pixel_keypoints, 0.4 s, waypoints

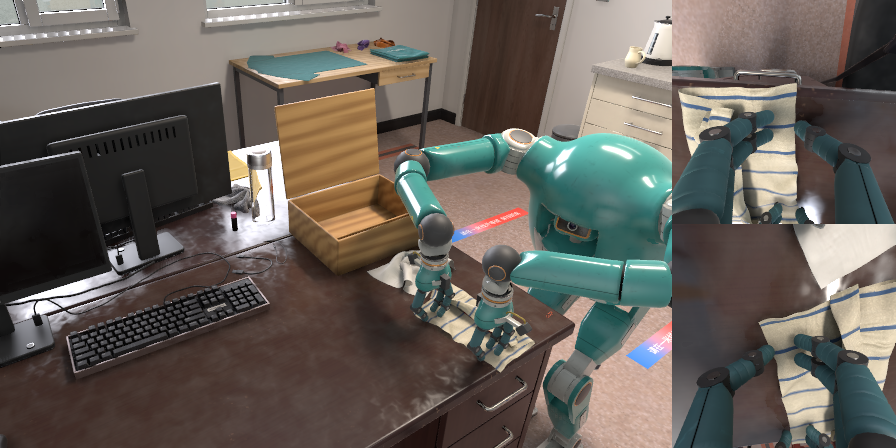R 224 209 1204, 5 83 55, 83 -35 45, 21, tips 0 -19 145, 12 19 147, -12 19 146. L 327 272 1099, 5 84 54, -83 34 -45, 22, tips 0 20 146, 12 -19 147, -12 -19 146. Base. Camera 810, 1 -86 -51

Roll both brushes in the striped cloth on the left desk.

R596572501586638500600625502t500499500i500500500m500501500 L656625501643694501656681501t500500500i500500500m500500500
